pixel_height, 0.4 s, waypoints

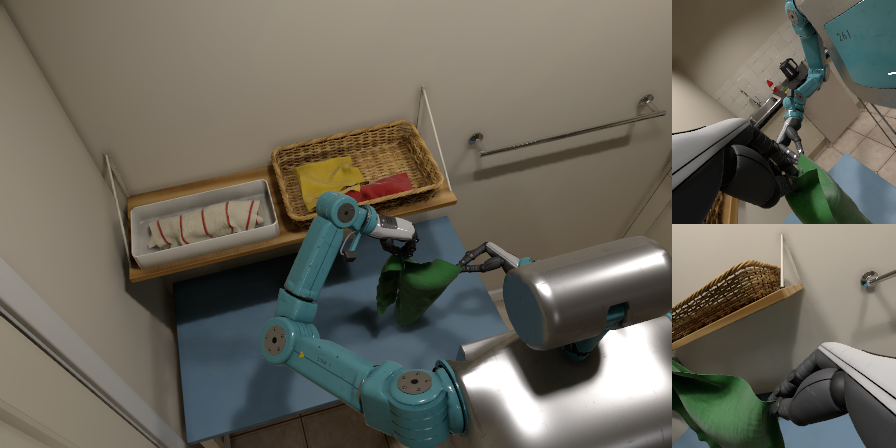R 281 1086 695, -91 39 -16, -18 -2 98, 0, tips 15 44 124, 22 50 126, 5 48 125. L 118 954 652, 20 98 3, -97 20 -14, 0, tips 15 -45 122, 22 -54 125, 3 -51 123. Base. Camera 1386, -3 79 61, 100 3 0

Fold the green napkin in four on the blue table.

R471255335509497472500t506537479i496474486m500487492 L397259409502488493500t505470483i497523488m501507496 B500500500
